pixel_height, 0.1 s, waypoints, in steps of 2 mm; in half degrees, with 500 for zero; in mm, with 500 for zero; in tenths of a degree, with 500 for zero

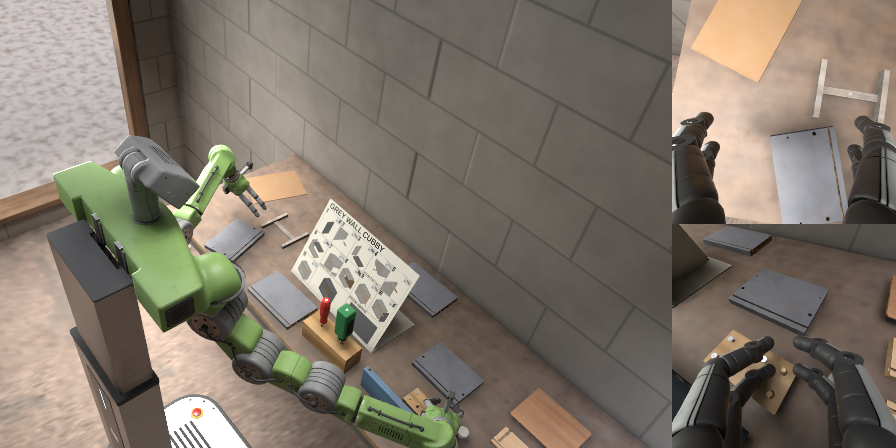R 424 1481 877, 26 64 72, 94 0 -34, 20, tips 18 -18 146, 18 18 147, -18 18 146, -18 -18 146. L -211 1429 1660, 25 93 28, 74 0 -68, 126, tips 18 84 140, 18 -84 141, -18 -84 141, -18 84 141. Base. Camera 2340, 6 67 74, 100 -8 0

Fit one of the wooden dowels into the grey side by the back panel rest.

R441408430500501500499t500499501i500500500m500501500r500500500 L244199455500501499500t500500500i500500500m500500500r500500500 B499500500
